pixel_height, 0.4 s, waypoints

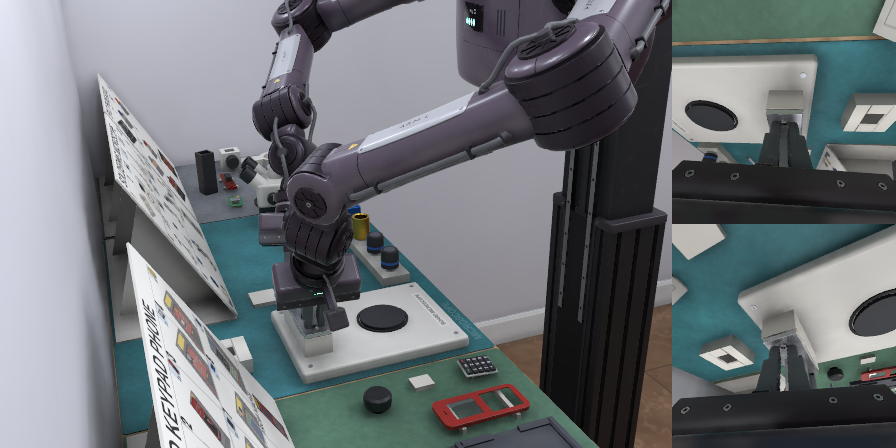R -81 523 970, -1 87 -50, 100 1 0, 8. L -54 523 893, -9 86 50, -98 1 -19, 8. Base. Camera 595, -2 39 92, 100 4 0

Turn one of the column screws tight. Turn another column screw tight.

R296292071500597499492 L315318070500598501492 B500500500
